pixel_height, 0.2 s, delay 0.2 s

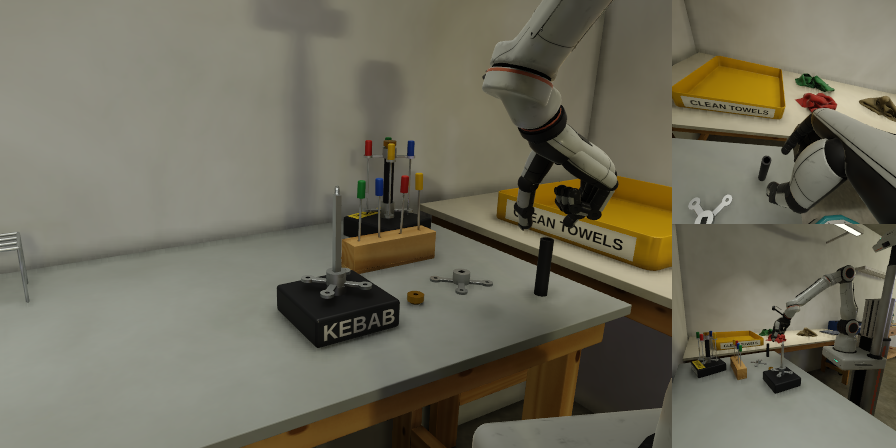R 358 262 887, -6 94 33, 99 1 15, 36, tips 21 27 176, 22 106 178, 9 62 106, -14 57 94, -30 55 84. Camera 417, 0 30 96, 100 -1 0

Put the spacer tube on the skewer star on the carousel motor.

R556221144501503499499t500500500i500500500m500500500r500500499l500500500
